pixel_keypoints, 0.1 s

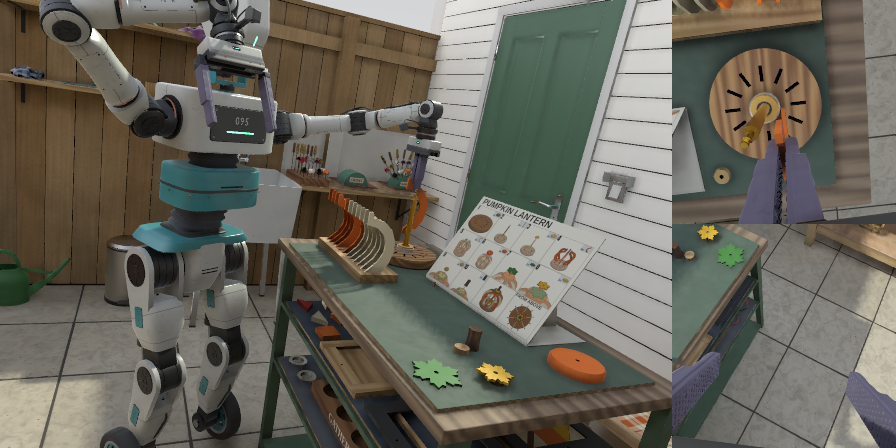R -190 -205 955, 19 97 -15, -74 4 -68, 128. L 263 -117 1569, -16 96 23, -39 -28 88, 5. Base. Camera 459, 16 -96 -24

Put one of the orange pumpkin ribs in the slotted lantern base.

R397267500436353500373342500 L596404501587456499590457505 B500500500
